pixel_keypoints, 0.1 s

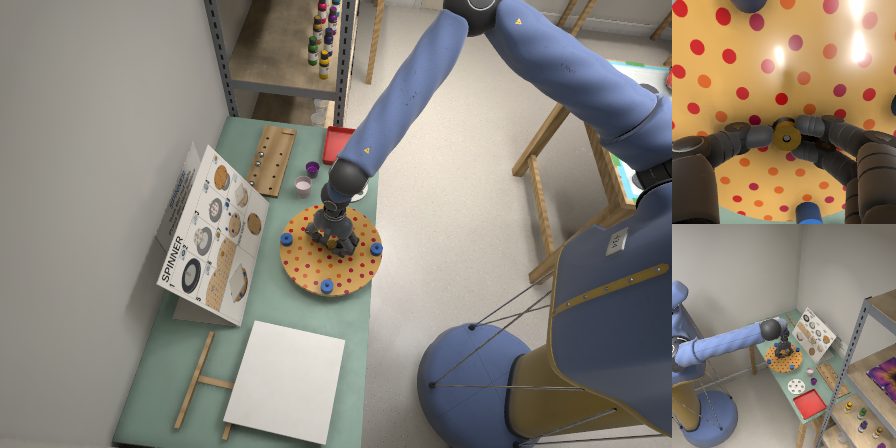R -16 66 1191, -6 52 85, 92 36 -15, 19, tips 0 -22 159, 15 20 161, -15 18 161. Base. Camera 1114, 6 -52 -85

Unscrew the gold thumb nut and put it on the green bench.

R496500499490531496498530503t500508496i500492496m500492495 B500500500
